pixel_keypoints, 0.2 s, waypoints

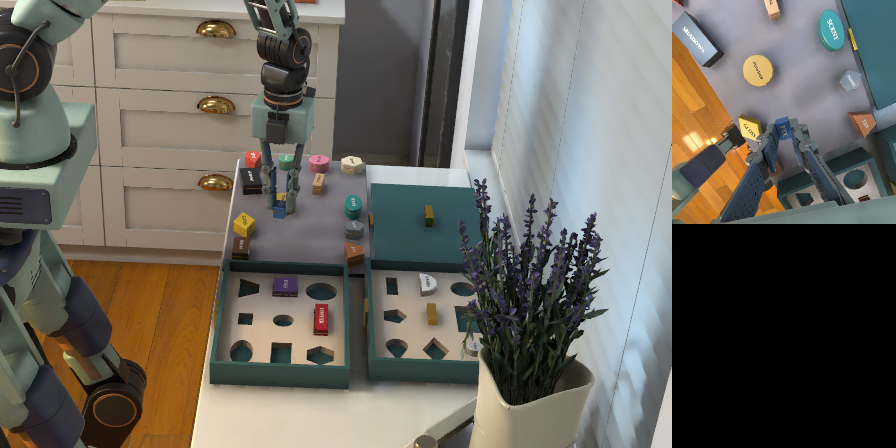R -94 -45 1901, -4 85 52, 98 14 -15, 19. Base. Camera 1015, 5 -86 -51

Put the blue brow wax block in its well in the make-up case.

R441377475430471475450475476 B500500500
